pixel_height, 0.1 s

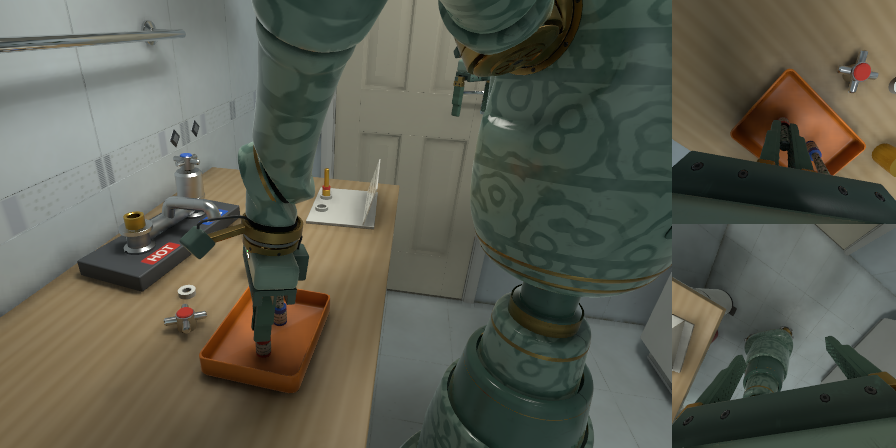R 361 206 1094, 0 100 0, 81 0 58, 110. L -83 358 409, -13 99 -4, -30 0 96, 11. Base. Camera 409, 2 45 89, 100 -3 0

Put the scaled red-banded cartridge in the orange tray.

R470108203 L261326049500500500489
